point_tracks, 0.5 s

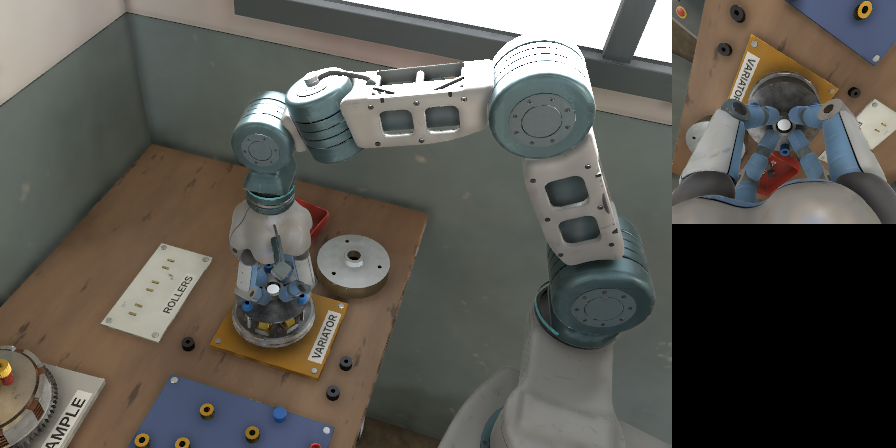R -89 85 876, -5 72 69, -83 -41 37, 24, tips 0 -21 156, 22 0 157, 0 22 156, -22 0 157. Camera 764, 5 -72 -69
0: (270.3, 221.8, 0.793)
1: (284.8, 290.5, 0.868)
2: (259.8, 276.3, 0.884)
3: (0.000, -0.021, 0.156)
4: (0.022, 0.000, 0.157)
5: (0.000, 0.022, 0.156)
6: (-0.022, 0.000, 0.157)

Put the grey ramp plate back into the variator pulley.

0: (270.5, 234.3, 0.809)
1: (280.7, 298.3, 0.886)
2: (264.3, 288.9, 0.897)
3: (0.000, -0.010, 0.151)
4: (0.003, 0.000, 0.148)
5: (0.000, 0.005, 0.148)
6: (-0.004, 0.000, 0.148)
